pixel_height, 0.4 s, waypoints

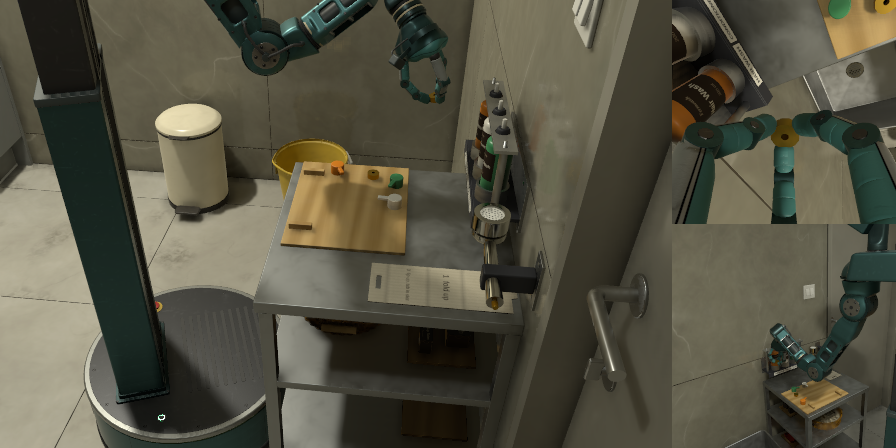R 200 583 1202, 32 95 -1, -42 15 90, 18, tips 0 -16 152, 15 8 152, -16 9 152. Base. Camera 773, 1 60 80, 100 -1 0

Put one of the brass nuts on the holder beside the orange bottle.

R478063256501507518485t500515492i481489488m519489489
